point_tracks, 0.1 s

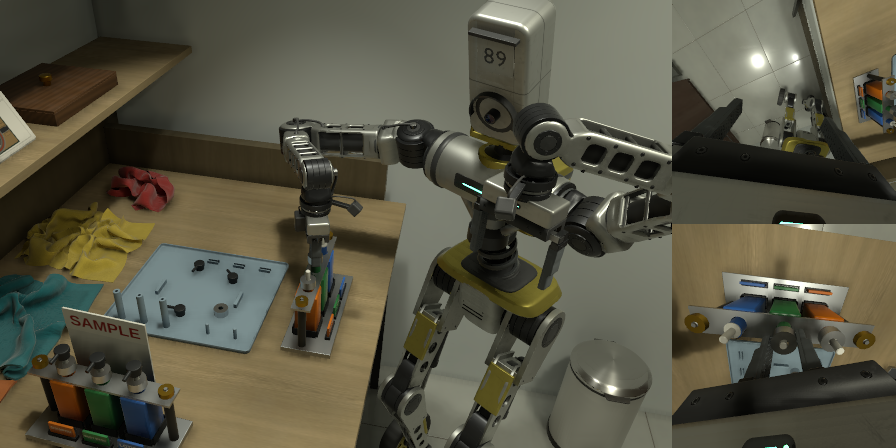R -47 71 1357, -3 83 55, 14 55 -82, 32. L 258 54 902, -4 83 55, -67 -43 61, 110. Base. Camera 977, 4 -83 -55
0: (314.8, 209.3, 1.290)
1: (312.8, 247.8, 1.378)
2: (315.3, 261.8, 1.335)
10: (525.7, 189.8, 0.836)
11: (473.4, 240.0, 0.942)
12: (547.3, 280.9, 0.863)
base: (0.000, 0.000, 0.000)

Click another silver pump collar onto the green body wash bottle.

0: (314.8, 211.7, 1.294)
1: (313.0, 250.9, 1.379)
2: (315.1, 263.0, 1.341)
